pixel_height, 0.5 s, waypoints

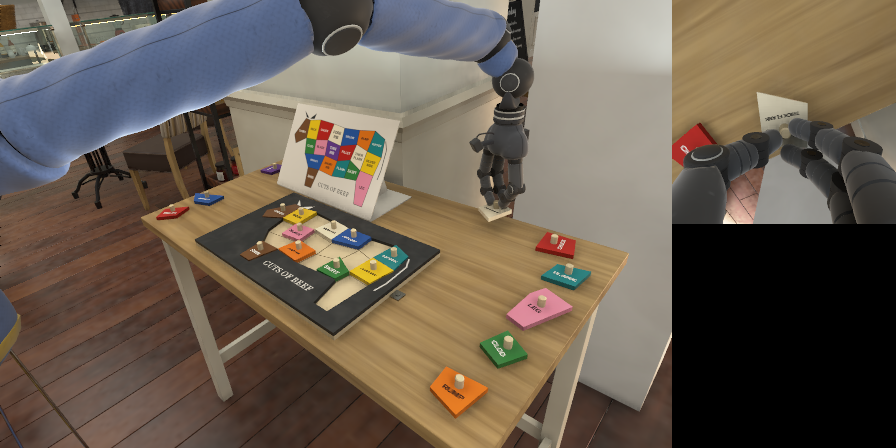R 333 458 859, 0 100 0, -24 0 97, 1, tips 0 -13 176, 15 14 179, -15 7 177. Base. Camera 529, -5 49 87, 100 10 0

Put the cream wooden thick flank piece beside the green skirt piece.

R435205093501487503499t500503499i500496498m500501500 B500500500
